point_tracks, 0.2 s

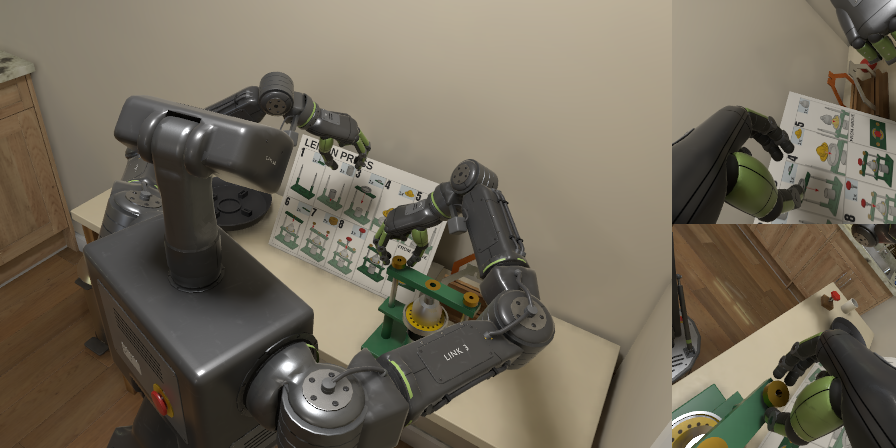R 125 70 1116, -6 78 62, -97 -18 13, 31, tips 15 23 124, 23 70 126, 6 70 125, -10 40 66, -22 39 60. L 21 -130 1208, 16 62 77, -99 14 9, 34, tips 14 -22 124, 24 -71 125, 6 -71 125, -10 -40 66, -21 -39 60. Base. Camera 977, 7 -78 -62
0: (407.1, 209.9, 1.042)
1: (411.5, 260.8, 1.113)
2: (385.7, 255.8, 1.120)
3: (0.015, 0.023, 0.124)
4: (0.023, 0.070, 0.126)
5: (0.006, 0.070, 0.125)
6: (-0.010, 0.040, 0.066)
7: (-0.022, 0.039, 0.060)
10: (336.2, 119.3, 1.115)
11: (332.4, 163.9, 1.210)
12: (357.4, 160.0, 1.205)
13: (0.014, -0.022, 0.124)
14: (0.024, -0.071, 0.125)
15: (0.006, -0.071, 0.125)
16: (-0.010, -0.040, 0.066)
17: (-0.021, -0.039, 0.060)
base: (0.000, 0.000, 0.000)

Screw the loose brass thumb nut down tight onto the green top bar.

0: (407.1, 209.9, 1.041)
1: (411.4, 260.9, 1.112)
2: (385.9, 256.0, 1.119)
3: (0.015, 0.024, 0.124)
5: (0.006, 0.069, 0.125)
7: (-0.021, 0.039, 0.060)
10: (336.2, 119.4, 1.115)
11: (332.4, 163.9, 1.210)
12: (357.5, 160.1, 1.205)
13: (0.015, -0.021, 0.124)
14: (0.024, -0.072, 0.125)
17: (-0.021, -0.039, 0.059)
